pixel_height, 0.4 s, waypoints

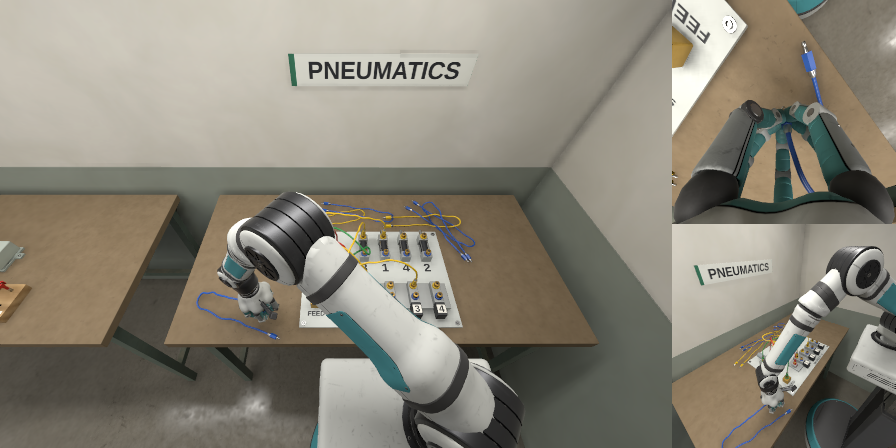R -226 878 362, 12 99 -2, -98 12 14, 8, tips 0 -8 142, 9 -2 144, 10 10 144, -10 10 144, -9 -2 145. Base. Camera 933, 0 77 64, 100 0 0

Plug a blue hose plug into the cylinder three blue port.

R264308073500500500507t500518485i469506474m475478474r524479475l533506471 B500500500
